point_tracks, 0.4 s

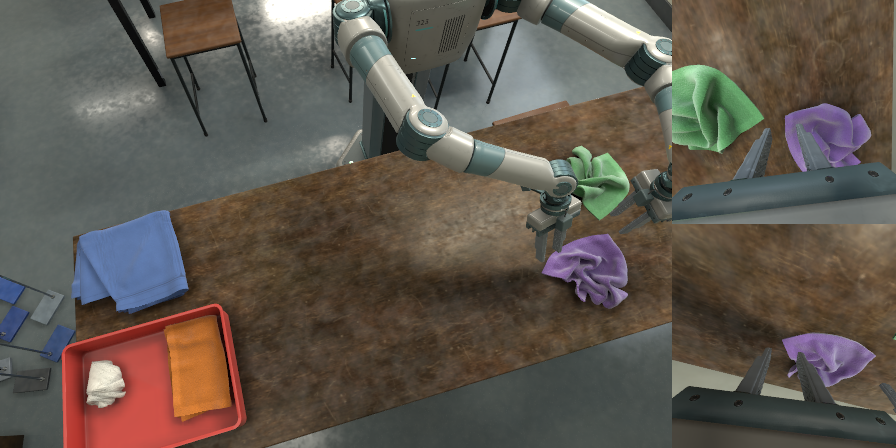R 584 76 1191, 24 71 66, 88 -45 16, 46. L 801 -7 1219, -4 45 89, 16 88 -44, 45. Base. Camera 1238, -4 -40 -91
0: (551.7, 219.6, 1.112)
1: (538.0, 256.3, 1.186)
2: (557.5, 245.3, 1.196)
10: (649.1, 199.1, 1.112)
11: (625.3, 230.7, 1.205)
12: (614.8, 210.2, 1.234)
base: (0.000, 0.000, 0.000)

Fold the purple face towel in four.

0: (554.9, 232.2, 1.147)
1: (541.2, 267.0, 1.221)
2: (559.8, 257.4, 1.230)
10: (643.5, 216.7, 1.144)
11: (617.7, 245.5, 1.238)
12: (607.6, 225.5, 1.265)
